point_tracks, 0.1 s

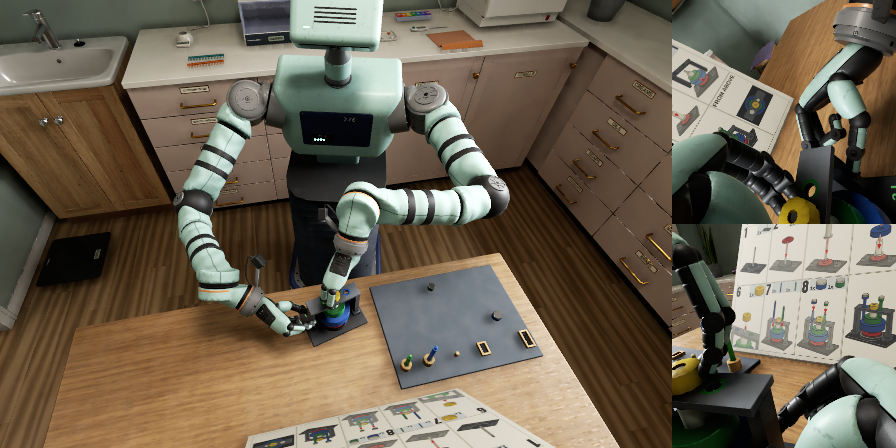R -57 200 760, 75 12 65, 40 71 -59, 4, tips 14 28 103, 14 51 105, 5 38 53. L -5 146 733, -1 64 77, 37 -71 60, 20, tips 12 -23 104, 20 -55 105, 5 -55 105. Base. Camera 772, 1 -64 -77
0: (258.9, 319.6, 0.681)
1: (306.5, 311.6, 0.767)
2: (310.6, 321.4, 0.752)
3: (0.014, 0.028, 0.103)
4: (0.014, 0.051, 0.105)
5: (0.005, 0.038, 0.053)
10: (333.0, 261.3, 0.641)
11: (336.3, 285.9, 0.745)
12: (329.2, 301.7, 0.721)
13: (0.012, -0.023, 0.104)
14: (0.020, -0.055, 0.105)
15: (0.005, -0.055, 0.105)
base: (0.000, 0.000, 0.000)

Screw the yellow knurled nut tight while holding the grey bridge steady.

0: (259.6, 320.9, 0.685)
1: (307.2, 313.6, 0.769)
2: (310.5, 321.6, 0.758)
3: (0.015, 0.060, 0.086)
4: (0.020, 0.019, 0.086)
10: (333.0, 261.8, 0.641)
11: (337.2, 290.6, 0.738)
12: (328.4, 297.8, 0.728)
13: (0.013, -0.034, 0.102)
14: (0.019, -0.050, 0.104)
15: (0.005, -0.051, 0.104)
